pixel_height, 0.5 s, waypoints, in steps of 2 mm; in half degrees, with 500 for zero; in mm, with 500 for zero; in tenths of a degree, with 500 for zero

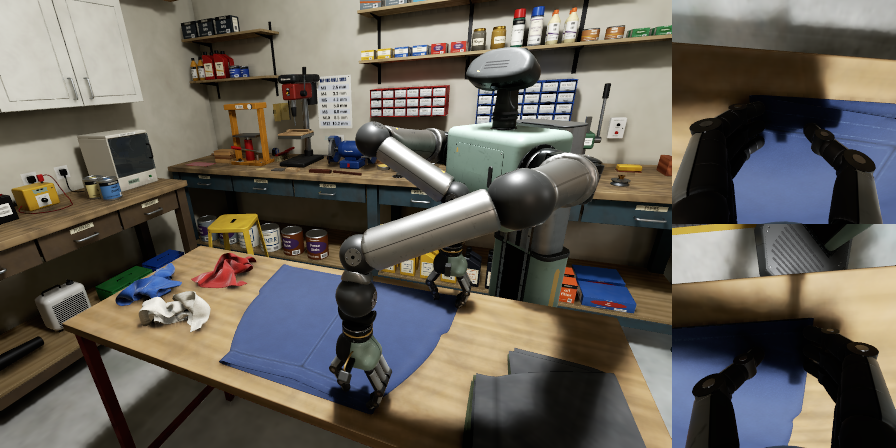R 298 602 879, 1 100 0, 91 -1 -41, 45, tips 0 -32 145, 23 30 146, 0 30 146, -23 30 146. L 18 602 557, 0 100 1, -91 0 42, 45, tips 0 32 145, 23 -30 147, 0 -30 147, -23 -30 147. Base. Camera 1463, -2 37 93, 100 5 0

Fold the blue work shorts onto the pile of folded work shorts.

R447297429499500499501t500500500i500501500m500501500r500501500 L359389428500500499501t500500500i500500500m500500500r500501500 B500500500
